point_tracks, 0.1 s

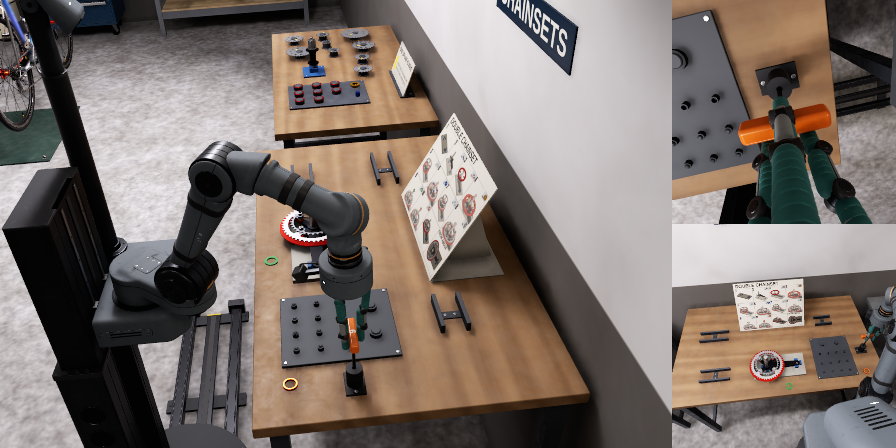R 28 225 1303, 6 82 58, 58 44 -69, 27. Base. Camera 1070, -5 -82 -57
0: (346.1, 289.6, 1.234)
1: (342.1, 328.2, 1.319)
2: (355.9, 341.4, 1.287)
base: (0.000, 0.000, 0.000)

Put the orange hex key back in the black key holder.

0: (346.2, 289.6, 1.234)
1: (340.7, 326.8, 1.322)
2: (357.4, 342.8, 1.283)
